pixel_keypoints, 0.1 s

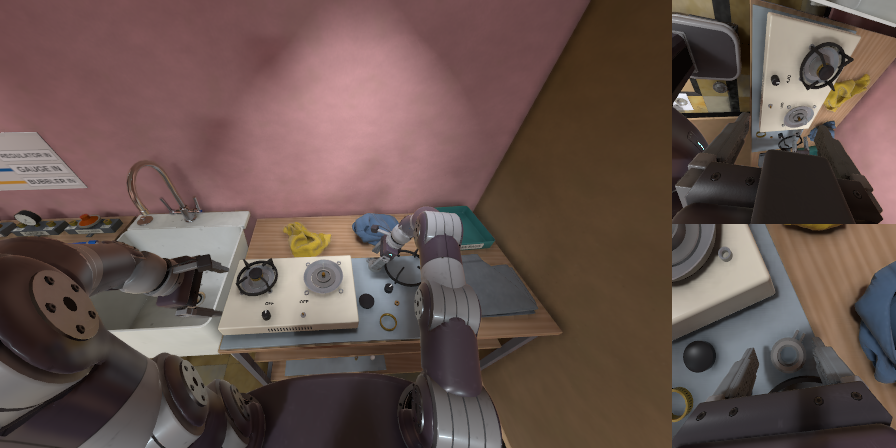R 163 143 925, -41 60 68, 18 -68 71, 75. L -287 162 542, 30 43 85, -8 -88 48, 94. Base. Camera 823, 0 -72 -69

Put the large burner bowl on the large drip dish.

R553530519 L336581500 B500500500
